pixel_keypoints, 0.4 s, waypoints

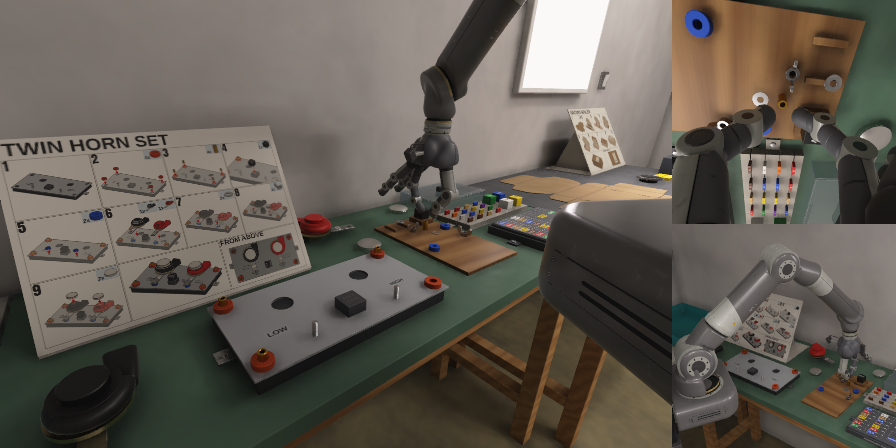R 223 -43 842, -2 92 38, -61 -32 72, 16, tips 0 -21 175, 30 125 157, 0 18 178, -30 125 157. Camera 327, 0 -93 -36

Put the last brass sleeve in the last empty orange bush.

R595419513592493516584487509t500501500i500500500m500500500r500500501
